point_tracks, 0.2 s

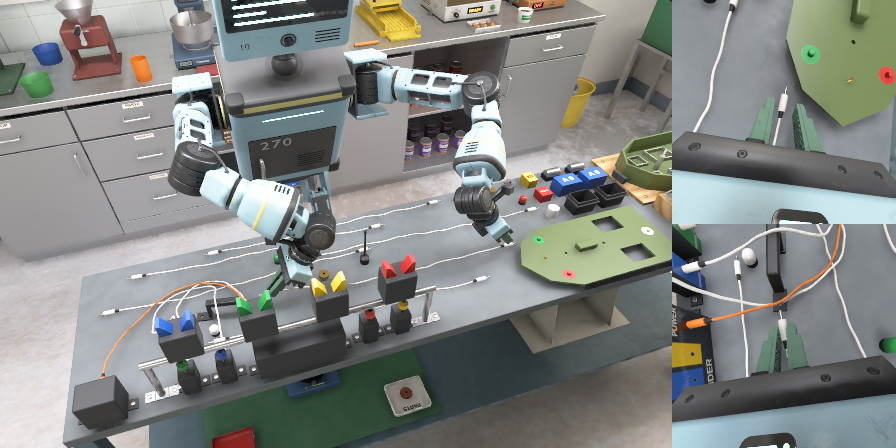R -154 159 1129, -58 70 42, -28 -66 70, 9. L 460 31 1260, 61 43 66, 30 65 -70, 24. Base. Camera 952, -3 -72 -69
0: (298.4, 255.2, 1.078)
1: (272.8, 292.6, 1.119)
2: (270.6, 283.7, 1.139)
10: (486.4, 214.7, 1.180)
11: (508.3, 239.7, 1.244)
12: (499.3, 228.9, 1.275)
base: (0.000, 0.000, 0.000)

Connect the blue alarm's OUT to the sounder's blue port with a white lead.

0: (298.4, 255.3, 1.078)
1: (272.6, 291.3, 1.122)
2: (271.0, 285.0, 1.136)
10: (487.3, 216.5, 1.186)
11: (508.6, 240.8, 1.251)
12: (500.8, 231.2, 1.279)
